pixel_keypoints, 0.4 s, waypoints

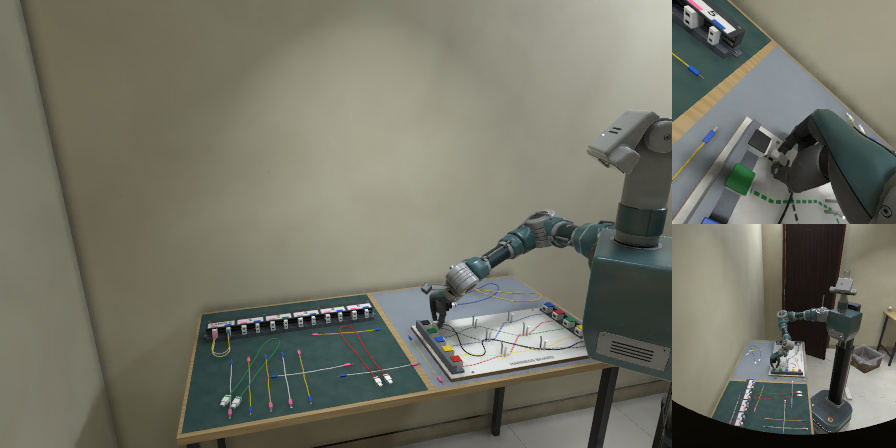R 328 316 1349, 2 96 29, -22 -28 93, 4, tips 15 32 124, 16 59 125, 7 45 63, -10 43 56, -22 42 51. Base. Camera 745, -2 -96 -29

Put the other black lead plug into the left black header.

R604590500605645497600637504t500497500i500503500m500500500r500500500l501499501 B500500500
